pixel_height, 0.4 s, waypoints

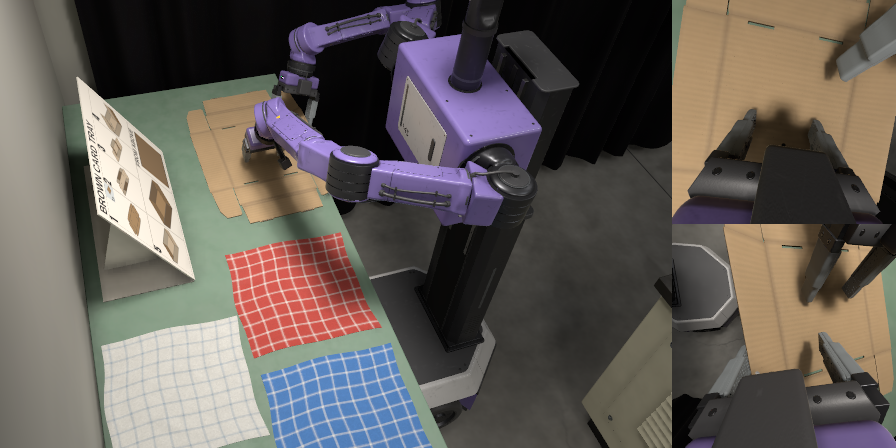R -45 1152 1360, -16 84 -51, -87 -37 -33, 94. L -112 1165 1246, -16 90 41, 93 0 35, 76. Base. Camera 1185, 5 75 66, 100 -7 0

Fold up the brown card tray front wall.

R287118041499500500500 L261155007499501500501 B500500500
